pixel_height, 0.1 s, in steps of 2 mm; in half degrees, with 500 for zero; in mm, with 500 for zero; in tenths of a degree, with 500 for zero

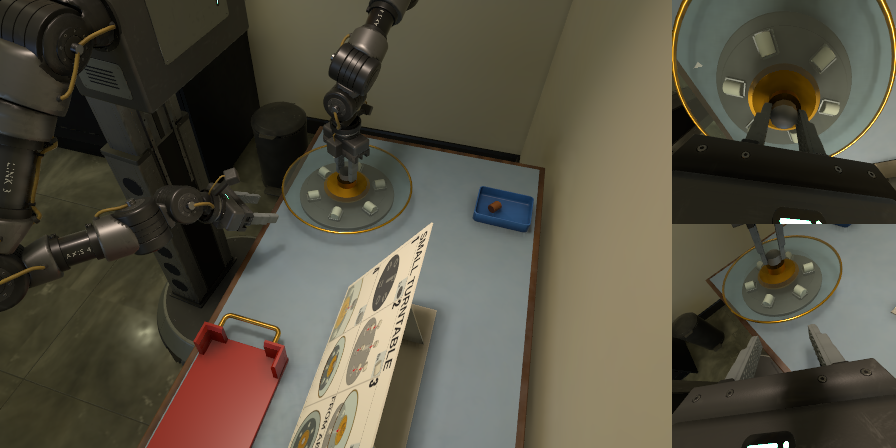R -184 774 730, 64 59 49, 61 0 -79, 66. L 3 802 873, 0 100 0, 65 0 -76, 34. Base. Camera 1665, -2 75 66, 100 3 0

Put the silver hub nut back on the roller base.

R262207445 L345171431500511500488 B500500500
